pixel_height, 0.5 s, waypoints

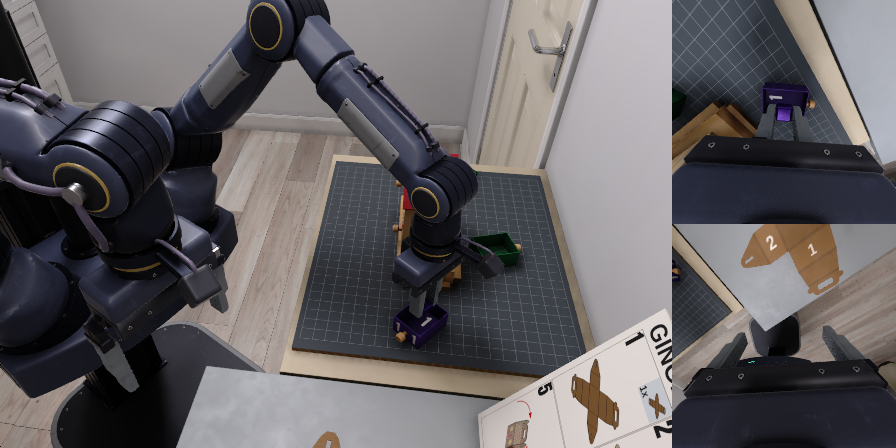R -170 444 325, 0 100 0, -61 0 -80, 110. L 132 629 522, 0 100 0, -74 0 -67, 23. Base. Camera 700, -1 66 75, 100 1 0

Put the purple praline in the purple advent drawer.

R174336256 L421308057500500499499 B500500500
